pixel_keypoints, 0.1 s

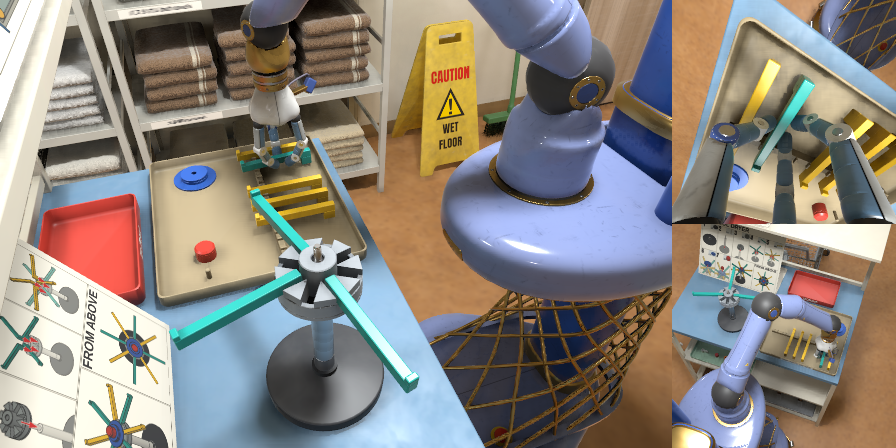R -107 -125 977, 2 75 66, 29 62 -73, 16, tips 0 -19 147, 15 9 147, -10 7 148. Base. Camera 585, -2 -75 -66

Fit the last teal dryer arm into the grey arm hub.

R436300479442383479444396483t500501500i500500500m506495499 B500500500
